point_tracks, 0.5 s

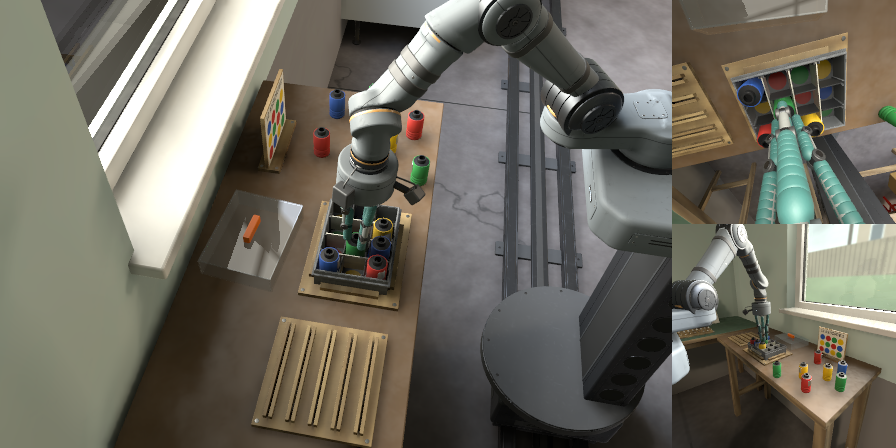R 41 21 1219, -6 63 77, -33 -74 58, 24. Base. Camera 1046, 1 -63 -77
0: (363.1, 191.7, 1.126)
1: (361.1, 243.3, 1.206)
2: (353.1, 225.8, 1.232)
base: (0.000, 0.000, 0.000)

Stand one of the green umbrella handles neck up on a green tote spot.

0: (363.1, 191.8, 1.127)
1: (359.9, 240.5, 1.211)
2: (354.5, 228.6, 1.228)
